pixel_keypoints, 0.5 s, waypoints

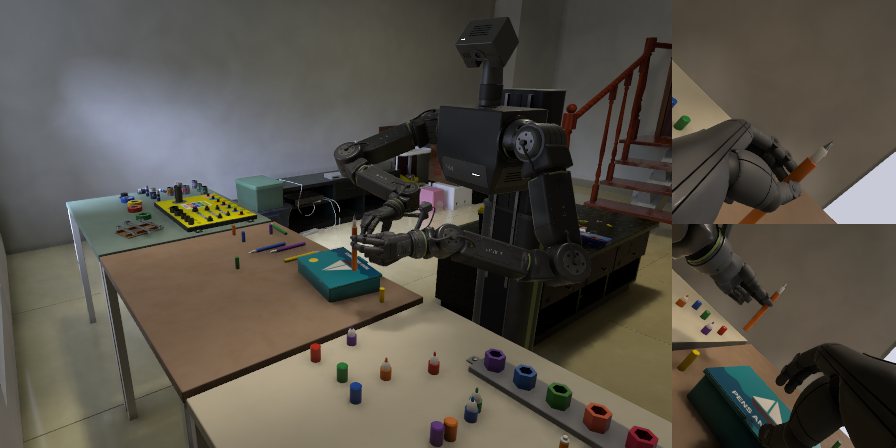R 94 50 1198, -39 91 -14, -57 -36 -74, 40, tips 12 13 104, 20 66 105, 6 66 105, -8 34 55, -18 33 50. L 47 34 990, -92 -11 36, 38 -28 88, 7, tips 13 -30 104, 20 -50 105, 5 -49 106, -8 -35 48, -18 -35 43. Base. Camera 517, 0 -95 -31

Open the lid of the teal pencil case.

R546493509535559509523549510t500500500i500500500r500500500l500500500 L573532500521520497518524503t501486495i499507498m500508497r500500500l501501501 B500500500
